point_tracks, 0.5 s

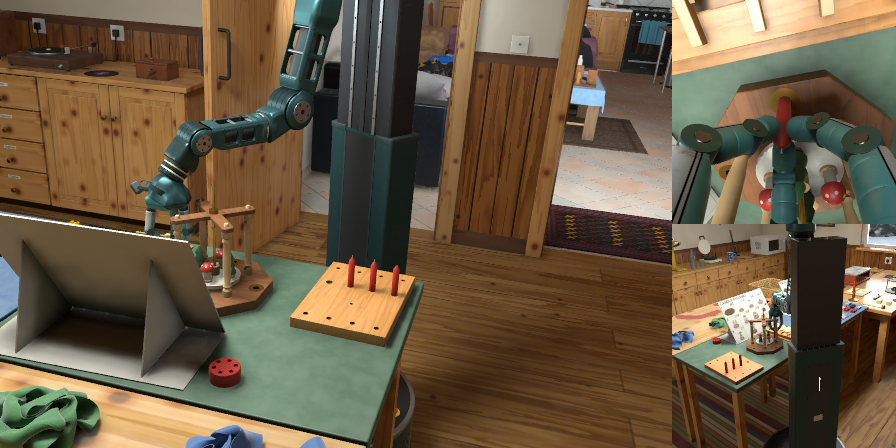R -362 47 1484, 0 94 34, 85 -18 50, 8, tips 0 -13 152, 10 6 151, -11 7 152. Base. Camera 1502, 5 -92 -38
0: (167.0, 192.2, 1.443)
1: (165.4, 245.3, 1.477)
2: (177.6, 242.8, 1.491)
3: (0.000, -0.013, 0.152)
4: (0.010, 0.006, 0.151)
5: (-0.011, 0.007, 0.152)
base: (0.000, 0.000, 0.000)

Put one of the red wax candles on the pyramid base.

0: (167.1, 194.0, 1.445)
1: (167.2, 246.6, 1.480)
2: (175.9, 244.8, 1.490)
3: (-0.001, -0.002, 0.146)
4: (0.002, 0.000, 0.146)
5: (0.001, -0.004, 0.143)
